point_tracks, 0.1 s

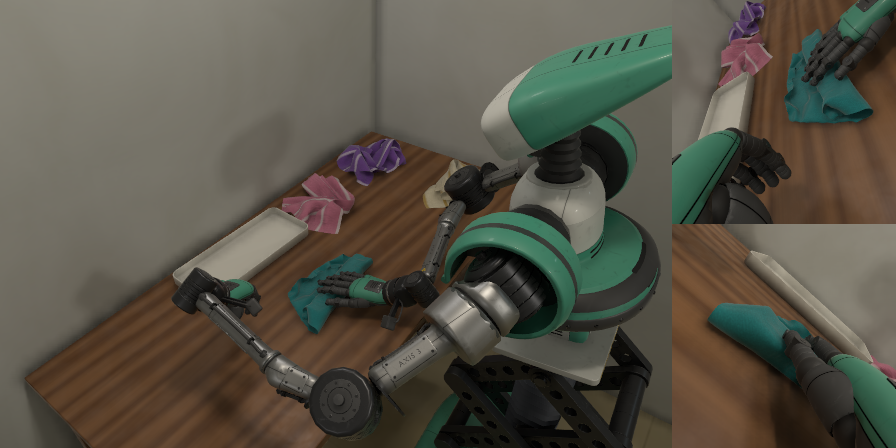R 41 215 1256, -23 64 73, -82 -53 21, 29, tips 55 104 74, 27 142 98, 5 154 102, -17 143 99, -40 123 85. L -190 205 1101, 2 77 64, -33 60 -72, 51, tips 14 -14 124, 20 -79 126, 4 -80 125, -13 -80 122, -28 -82 109. Base. Camera 1708, -4 -78 -62
0: (366.0, 285.1, 1.168)
1: (360.7, 318.9, 1.251)
2: (343.7, 307.3, 1.261)
3: (0.055, 0.104, 0.074)
4: (0.027, 0.142, 0.098)
5: (0.005, 0.154, 0.102)
6: (-0.017, 0.143, 0.099)
7: (-0.040, 0.123, 0.085)
10: (236.1, 280.7, 1.025)
11: (236.2, 333.9, 1.076)
12: (251.8, 308.8, 1.127)
13: (0.014, -0.014, 0.124)
14: (0.020, -0.079, 0.126)
15: (0.004, -0.080, 0.125)
16: (-0.013, -0.080, 0.122)
17: (-0.028, -0.082, 0.109)
base: (0.000, 0.000, 0.000)

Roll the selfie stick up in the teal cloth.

0: (362.7, 284.3, 1.173)
1: (357.7, 318.2, 1.256)
2: (340.9, 306.7, 1.266)
3: (0.055, 0.104, 0.075)
4: (0.027, 0.142, 0.099)
5: (0.005, 0.153, 0.101)
6: (-0.018, 0.145, 0.098)
10: (236.0, 280.7, 1.026)
11: (236.1, 333.9, 1.076)
12: (251.8, 308.8, 1.127)
13: (0.014, -0.013, 0.124)
14: (0.021, -0.080, 0.125)
15: (0.004, -0.080, 0.126)
17: (-0.027, -0.082, 0.109)
